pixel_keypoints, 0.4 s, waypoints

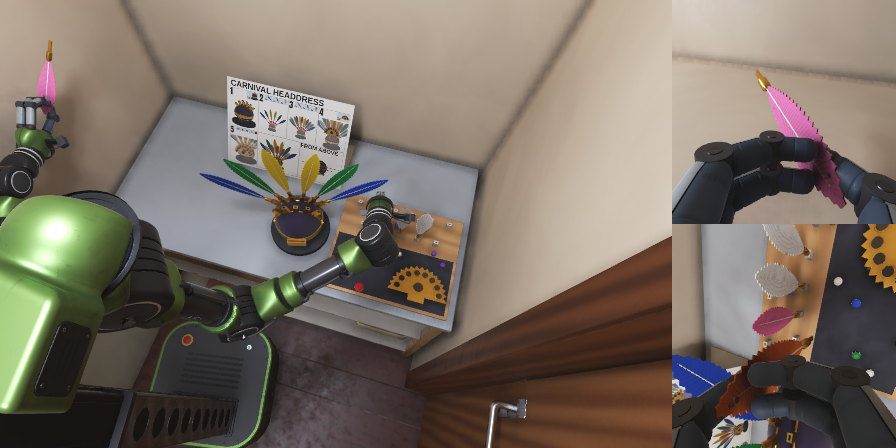R 118 -23 1080, 11 2 99, -4 100 -1, 0, tips 0 -23 146, 12 -15 123, -12 -16 121. L -716 -311 968, 5 -100 5, 3 5 100, 0, tips 0 22 146, 12 13 123, -12 14 121. Base. Camera 2022, 0 -42 -91

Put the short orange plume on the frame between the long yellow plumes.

R476449461485448466484460466t500514496i500496498m500496497 L201380500209310504200303496t500487496i500502499m500503499 B500500500
